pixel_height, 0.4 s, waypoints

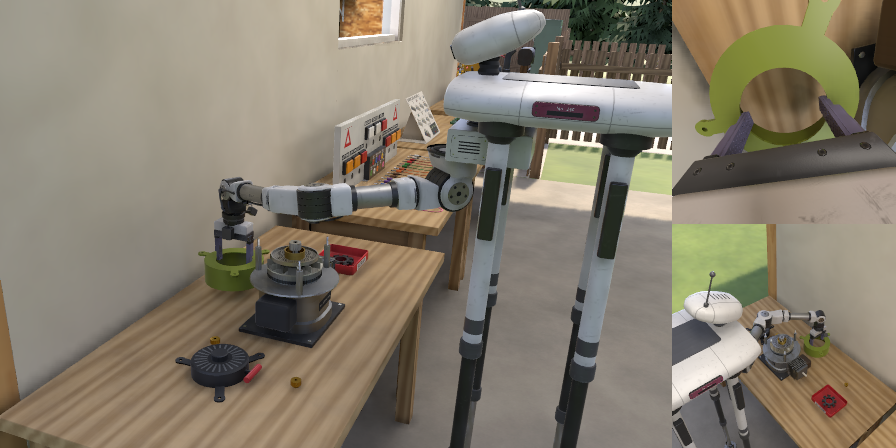R -288 737 1739, -1 100 1, 94 1 -35, 93. Base. Camera 850, 1 33 94, 100 -3 0

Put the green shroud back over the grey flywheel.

R233222227500500500503
